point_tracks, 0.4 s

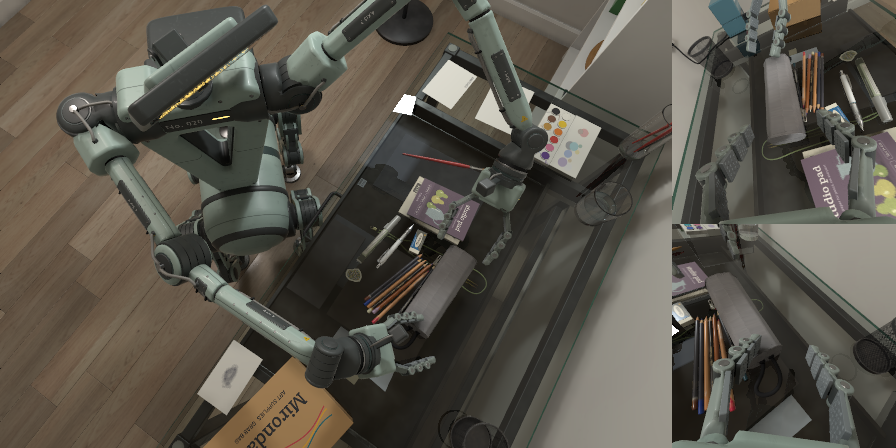R 166 228 802, 76 4 65, 21 93 -30, 70. L 270 46 850, -34 84 42, -81 -49 32, 92. Camera 907, 0 -31 -95
0: (377.3, 348.4, 0.724)
1: (413.2, 315.9, 0.816)
2: (425.4, 362.3, 0.789)
10: (493.2, 194.9, 0.800)
11: (440.2, 231.4, 0.868)
12: (489.0, 258.8, 0.832)

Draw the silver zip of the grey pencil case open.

0: (377.2, 348.9, 0.727)
1: (412.8, 317.0, 0.820)
2: (424.9, 363.0, 0.792)
10: (485.2, 228.4, 0.792)
11: (430.1, 254.3, 0.873)
12: (475.8, 285.1, 0.850)
